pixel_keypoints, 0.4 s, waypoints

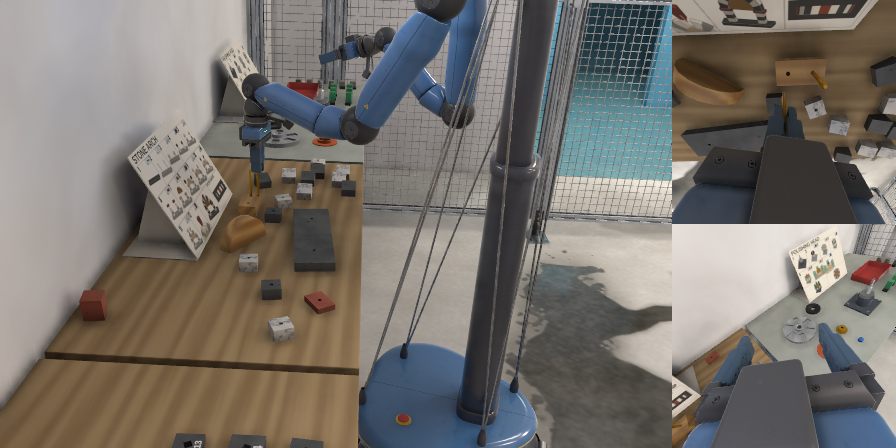R -8 -546 2142, -73 6 68, 64 -31 71, 94. L -218 -158 1822, -3 90 43, 27 -41 87, 7. Base. Camera 796, 3 -90 -43

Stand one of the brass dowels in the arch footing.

R524237500 L467366474469428472465431476 B500500500
